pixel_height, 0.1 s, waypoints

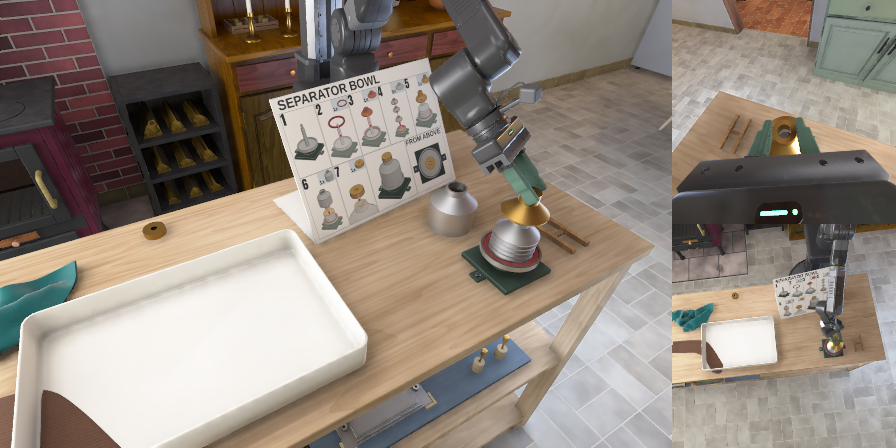R 333 394 556, 60 66 -45, -60 0 -80, 32. Base. Camera 574, 0 64 77, 100 0 0

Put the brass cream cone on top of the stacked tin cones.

R527205148500501500490 B500499500
